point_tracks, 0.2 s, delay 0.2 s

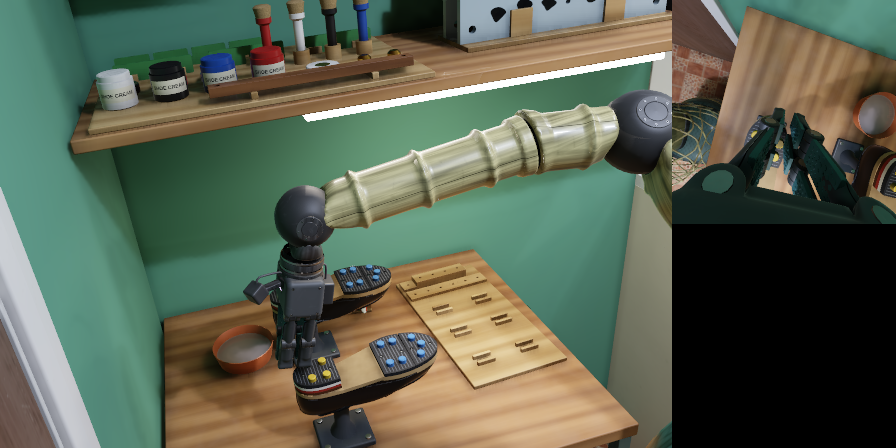R -65 198 956, -10 90 42, -26 -43 87, 11. Base. Camera 792, -10 -88 -46
0: (298.7, 284.5, 0.907)
1: (294.8, 357.9, 0.943)
2: (290.9, 345.8, 0.970)
base: (0.000, 0.000, 0.000)

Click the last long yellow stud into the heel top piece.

0: (299.3, 296.5, 0.916)
1: (294.7, 366.5, 0.957)
2: (292.2, 358.5, 0.975)
